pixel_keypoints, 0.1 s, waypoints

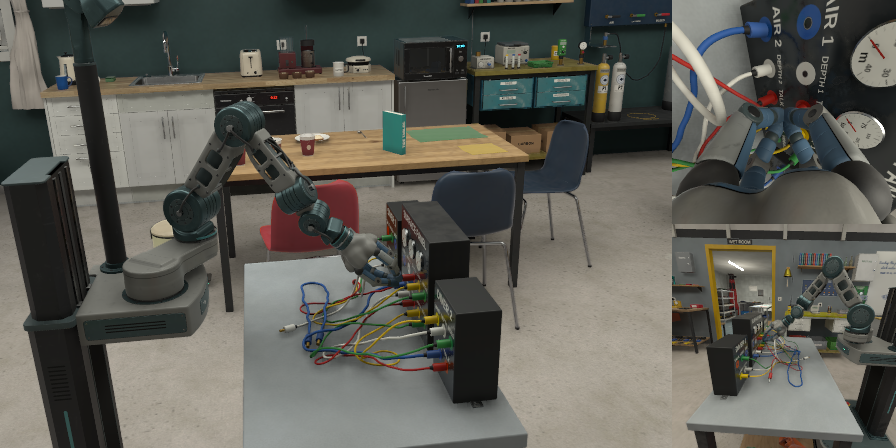R 148 136 1715, 77 58 27, 50 -27 -82, 0, tips 0 -10 158, 9 0 158, 0 9 158, -10 0 160. Base. Camera 862, -3 -94 -35

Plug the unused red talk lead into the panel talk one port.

R528538502563579500567576500t500534474i453500455m500453456r549500451 B500500500
